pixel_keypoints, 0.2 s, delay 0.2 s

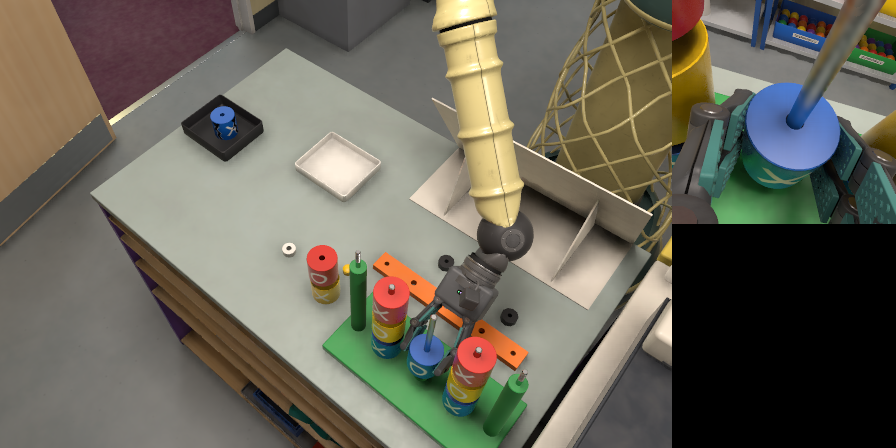R 153 212 997, -50 85 18, -75 -53 40, 54. Camera 1045, -3 -57 -82

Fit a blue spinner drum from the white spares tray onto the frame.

R626615530604719531573685527
